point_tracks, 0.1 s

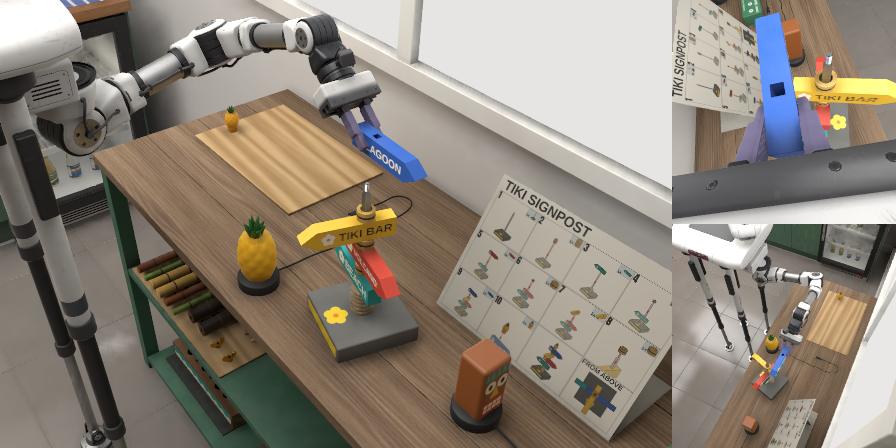R 62 -151 1291, 44 89 -11, -82 35 -46, 28. Base. Camera 1035, 1 -79 -61
0: (340.2, 82.0, 1.305)
1: (379.9, 135.7, 1.302)
2: (358.9, 143.5, 1.280)
base: (0.000, 0.000, 0.000)

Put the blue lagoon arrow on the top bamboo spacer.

0: (357.8, 83.1, 1.277)
1: (386.3, 142.6, 1.260)
2: (376.4, 145.2, 1.253)
